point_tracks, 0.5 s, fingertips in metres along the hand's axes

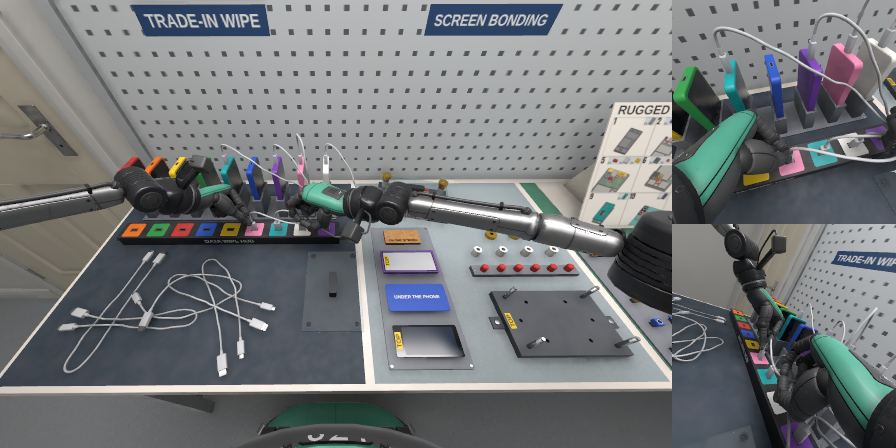R -81 -5 545, -52 50 69, -71 -71 -2, 0, tips 19 39 106, 21 51 108, 6 45 63, -10 43 56, -22 42 51. L -210 -11 585, 52 61 59, 9 65 -75, 0, tips 12 -44 125, 17 -51 126, 6 -45 63, -10 -43 56, -22 -41 51. Base. Head 0 43. Camera 491, 0 -67 -74
0: (324.8, 188.5, 0.462)
1: (301.7, 223.9, 0.546)
2: (295.3, 217.6, 0.545)
3 thumb: (0.019, 0.039, 0.106)
4 index: (0.021, 0.051, 0.108)
5 middle: (0.006, 0.045, 0.063)
6 ring: (-0.010, 0.043, 0.056)
7 little: (-0.022, 0.042, 0.051)
10: (205.3, 182.6, 0.514)
11: (246.5, 221.1, 0.578)
12: (248.0, 215.7, 0.593)
13 thumb: (0.012, -0.044, 0.125)
14 index: (0.017, -0.051, 0.126)
15 middle: (0.006, -0.045, 0.063)
16 ring: (-0.010, -0.043, 0.056)
17 little: (-0.022, -0.041, 0.051)
base: (0.000, 0.000, 0.000)
head: (-0.001, 0.756)

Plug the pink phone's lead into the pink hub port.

0: (326.5, 185.8, 0.457)
1: (303.9, 223.1, 0.540)
2: (295.5, 214.8, 0.540)
3 thumb: (0.017, 0.030, 0.107)
4 index: (0.018, 0.064, 0.108)
5 middle: (0.006, 0.044, 0.073)
6 ring: (-0.010, 0.040, 0.063)
7 little: (-0.021, 0.040, 0.056)
10: (205.6, 181.8, 0.515)
11: (246.2, 220.9, 0.577)
12: (247.7, 215.7, 0.592)
13 thumb: (0.016, -0.049, 0.123)
14 index: (0.018, -0.046, 0.124)
15 middle: (0.007, -0.045, 0.065)
16 ring: (-0.010, -0.042, 0.059)
17 little: (-0.021, -0.041, 0.053)
